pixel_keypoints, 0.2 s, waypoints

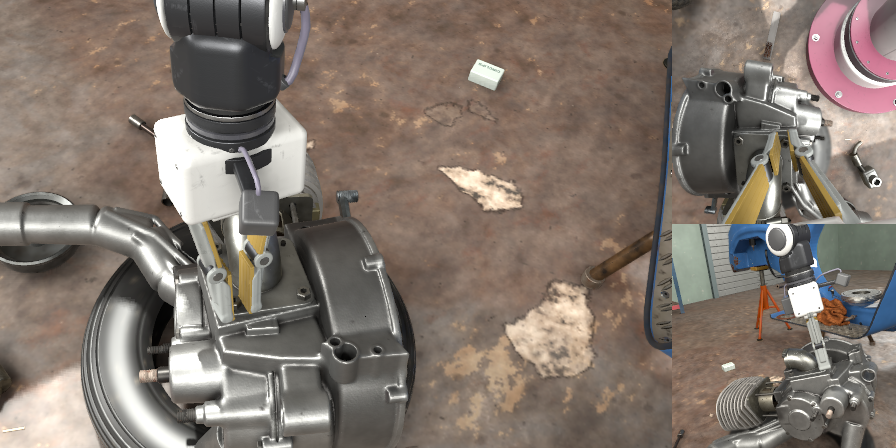R -88 63 610, -7 75 65, -86 28 -42, 13. Camera 871, 10 -60 -79

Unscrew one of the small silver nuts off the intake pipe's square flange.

R400445503411590506393617500
